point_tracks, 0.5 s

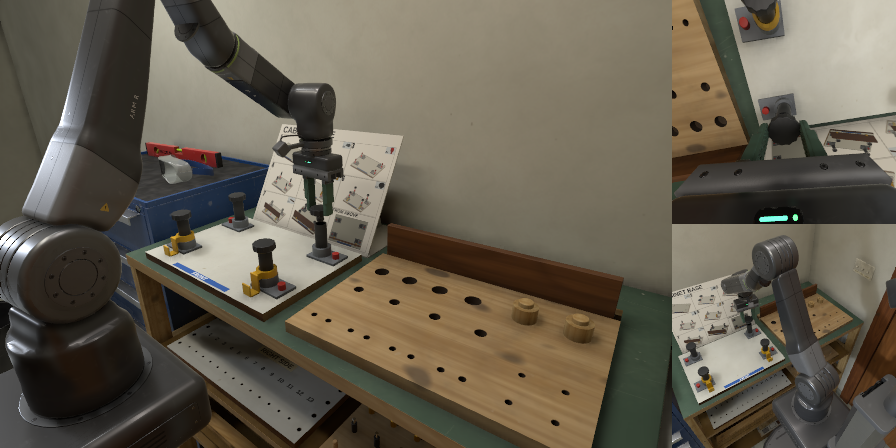R -36 -37 911, 4 93 37, -71 -24 66, 43. Base. Camera 443, -4 -93 -37
0: (315.6, 152.6, 0.866)
1: (328.5, 209.4, 0.890)
2: (309.0, 203.4, 0.932)
base: (0.000, 0.000, 0.000)

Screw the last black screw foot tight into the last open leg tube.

0: (315.9, 159.3, 0.871)
1: (324.8, 216.6, 0.891)
2: (312.8, 208.5, 0.941)
